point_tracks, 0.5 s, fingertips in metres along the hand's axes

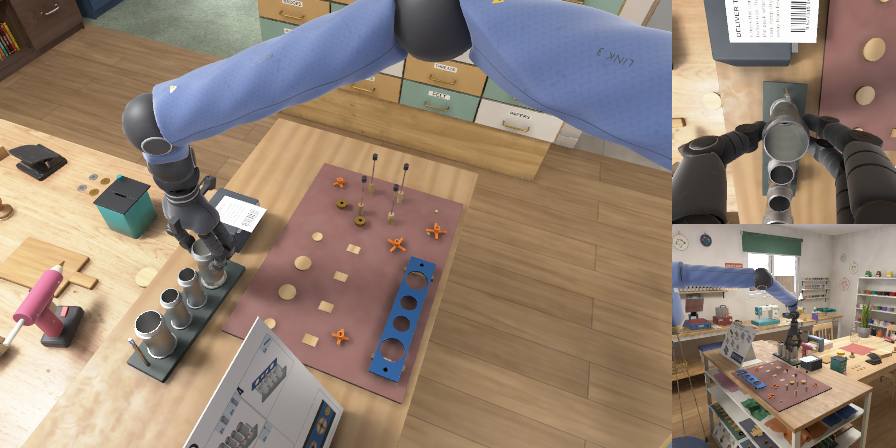R -276 60 969, -1 63 78, 90 34 -27, 40, tips 0 -31 176, 15 31 178, -15 31 178. Base. Camera 909, 2 -63 -77
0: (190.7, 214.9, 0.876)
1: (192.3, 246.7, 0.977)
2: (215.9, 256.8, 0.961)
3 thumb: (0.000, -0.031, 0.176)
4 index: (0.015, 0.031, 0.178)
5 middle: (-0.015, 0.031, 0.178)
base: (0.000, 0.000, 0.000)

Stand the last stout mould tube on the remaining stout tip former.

0: (192.5, 221.8, 0.893)
1: (197.0, 253.5, 0.992)
2: (214.5, 261.1, 0.979)
3 thumb: (0.000, -0.012, 0.170)
4 index: (0.015, 0.015, 0.174)
5 middle: (-0.015, 0.015, 0.174)
